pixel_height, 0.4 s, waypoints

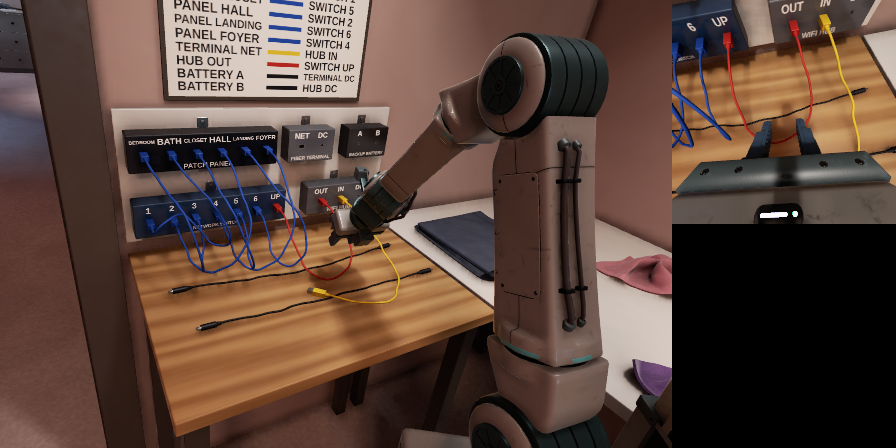R 66 454 832, -26 76 59, 92 0 40, 34. Base. Camera 555, 5 45 89, 99 -11 0

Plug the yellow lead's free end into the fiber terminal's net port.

R333267071504484503504 B500500500
